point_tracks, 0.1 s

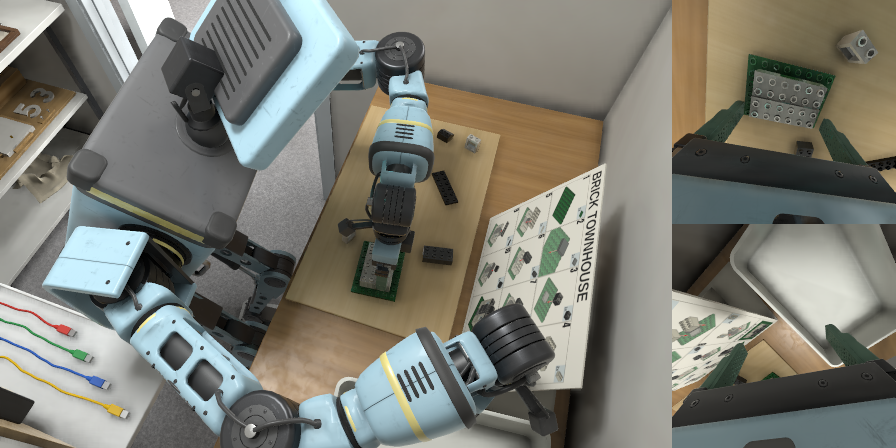R 209 249 745, 3 54 84, -71 61 -36, 110. L 107 76 1034, 3 52 85, 25 -83 50, 106. Base. Camera 986, -4 -53 -85
0: (492.8, 364.9, 0.644)
1: (499.5, 357.8, 0.768)
2: (447.1, 420.9, 0.722)
10: (389.6, 230.1, 0.932)
11: (392.1, 234.3, 1.065)
12: (379.9, 286.5, 1.002)
base: (0.000, 0.000, 0.000)

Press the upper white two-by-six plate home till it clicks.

0: (492.9, 364.9, 0.644)
1: (499.6, 357.8, 0.769)
2: (447.2, 421.0, 0.722)
10: (389.7, 230.1, 0.932)
11: (392.1, 234.3, 1.065)
12: (379.9, 286.5, 1.002)
